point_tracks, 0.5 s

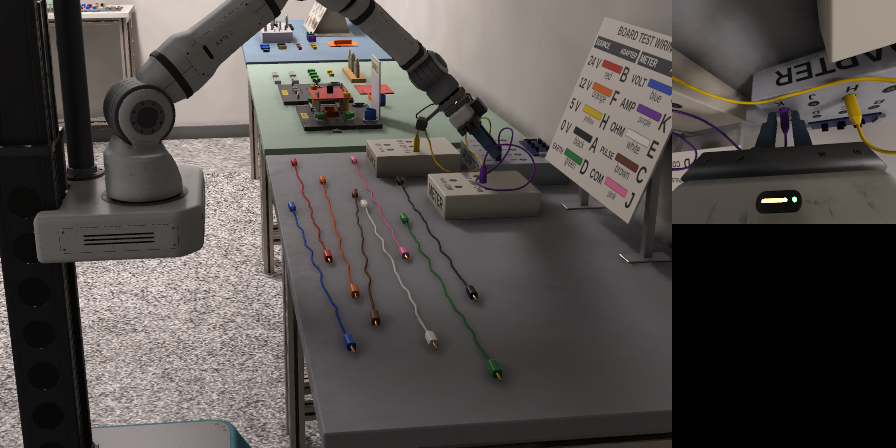R 341 -158 2095, 65 75 10, 20 -30 93, 20. Base. Camera 590, -1 -95 -32
0: (457.8, 107.0, 2.083)
1: (493.1, 151.7, 2.076)
2: (494.0, 147.3, 2.114)
base: (0.000, 0.000, 0.000)

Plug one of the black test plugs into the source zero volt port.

0: (459.0, 77.1, 2.061)
1: (489.3, 125.9, 2.060)
2: (491.9, 120.7, 2.096)
